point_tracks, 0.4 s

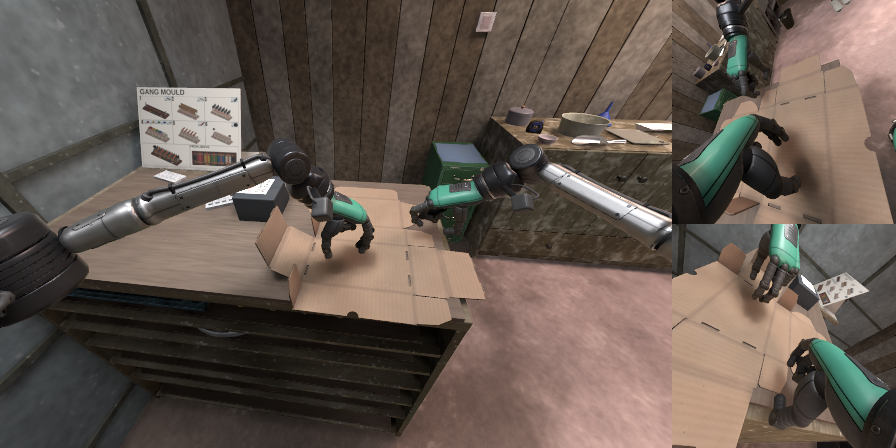R 224 16 581, -12 74 66, -94 -30 18, 28, tips 16 17 107, 16 77 108, 6 43 74, -10 40 66, -21 39 60. L 19 52 508, -7 80 60, -93 17 -33, 56, tips 15 -11 124, 23 -82 125, 6 -83 125, -10 -40 66, -21 -39 60. Base. Head 6 32. Camera 422, -1 -78 -63
0: (452.4, 186.9, 0.502)
1: (440.9, 233.1, 0.577)
2: (420.2, 226.7, 0.585)
3: (0.016, 0.017, 0.107)
4: (0.016, 0.077, 0.108)
5: (0.006, 0.043, 0.074)
6: (-0.010, 0.040, 0.066)
7: (-0.021, 0.039, 0.060)
10: (350.4, 198.0, 0.435)
11: (326.9, 252.1, 0.495)
12: (360.7, 244.4, 0.520)
13: (0.015, -0.011, 0.124)
14: (0.023, -0.082, 0.125)
15: (0.006, -0.083, 0.125)
16: (-0.010, -0.040, 0.066)
17: (-0.021, -0.039, 0.060)
base: (0.000, 0.000, 0.000)
head: (0.099, 0.552)

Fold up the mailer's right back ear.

0: (450.0, 191.8, 0.509)
1: (438.7, 236.5, 0.584)
2: (418.5, 230.2, 0.593)
7: (-0.021, 0.039, 0.059)
10: (350.2, 205.3, 0.445)
11: (327.1, 257.7, 0.504)
12: (360.4, 249.8, 0.529)
13: (0.015, -0.012, 0.124)
15: (0.006, -0.082, 0.125)
head: (0.097, 0.552)
